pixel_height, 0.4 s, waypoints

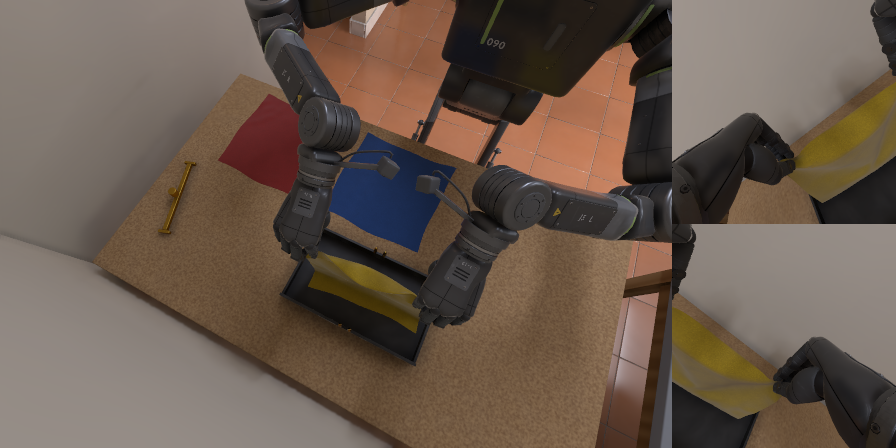R -61 539 153, -9 97 -22, -36 -24 -90, 0, tips 15 36 126, 22 48 125, 4 49 126, -12 47 122, -28 49 109. L 126 540 60, -13 97 -21, 51 24 83, 0, tips 15 -33 125, 20 -47 125, 4 -47 125, -12 -47 122, -28 -49 110. Base. Camera 759, -3 93 36, 100 3 0

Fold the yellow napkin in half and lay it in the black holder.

R291270270491500503500t501521492i499492497m501495496r500500500l500501500 L415332269492500505501t501483495i499508497m500504498r500500500l500499500
